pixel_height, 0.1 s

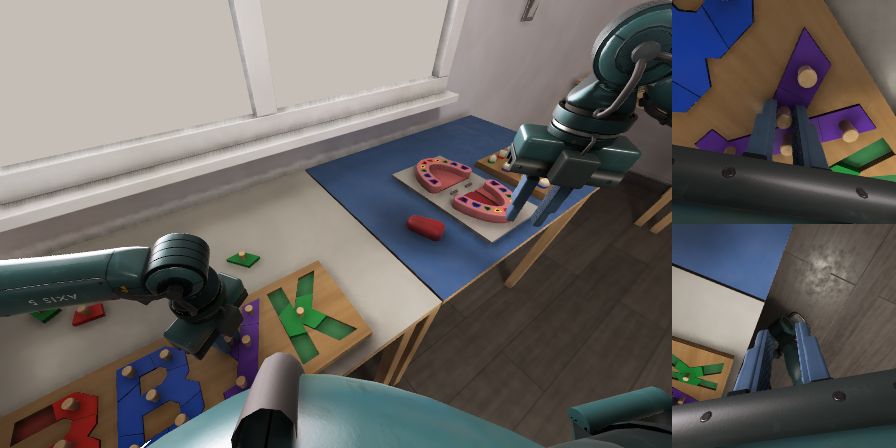R 282 252 288, 0 100 0, 93 0 -36, 24. L -188 455 187, -1 100 -1, 36 1 93, 16. Base. Camera 489, 0 69 73, 100 0 0

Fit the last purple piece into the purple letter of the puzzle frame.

R525213237500500500500 L227339033500500500508 B500500500
